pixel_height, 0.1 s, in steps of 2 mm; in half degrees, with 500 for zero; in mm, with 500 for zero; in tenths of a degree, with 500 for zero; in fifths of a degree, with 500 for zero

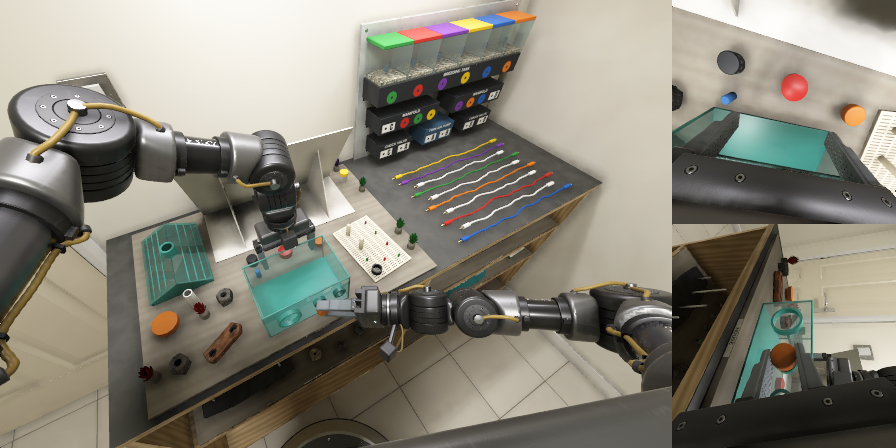R -23 568 261, -97 21 12, -23 -97 -12, 28. L -116 573 405, 0 100 0, 88 0 48, 110. Base. Head -9 49. Camera 1464, 0 75 66, 100 0 0

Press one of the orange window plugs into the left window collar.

R321303448500500500472 L288253446 B500500500
